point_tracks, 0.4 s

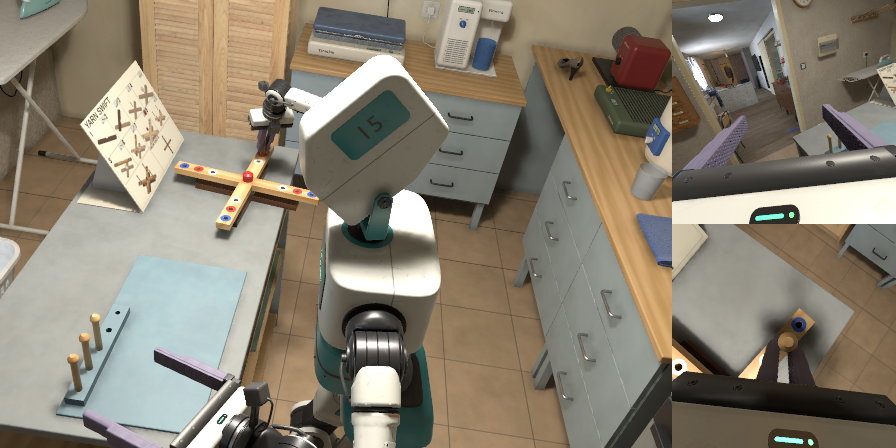R -231 -247 2006, -27 49 83, 92 -14 37, 13. L -285 225 873, -90 -31 32, 43 -43 80, 128. Base. Camera 1151, 13 -78 -61
0: (269.0, 121.9, 1.906)
1: (257.2, 145.8, 2.000)
2: (267.2, 144.9, 2.012)
10: (200.9, 421.1, 0.834)
11: (163.4, 354.1, 0.931)
12: (89.4, 422.1, 0.814)
base: (0.000, 0.000, 0.000)

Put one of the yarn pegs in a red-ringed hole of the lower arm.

0: (269.0, 121.9, 1.906)
1: (253.7, 146.1, 1.995)
2: (270.6, 144.5, 2.016)
10: (200.8, 421.4, 0.834)
11: (163.4, 354.4, 0.932)
12: (89.3, 422.4, 0.814)
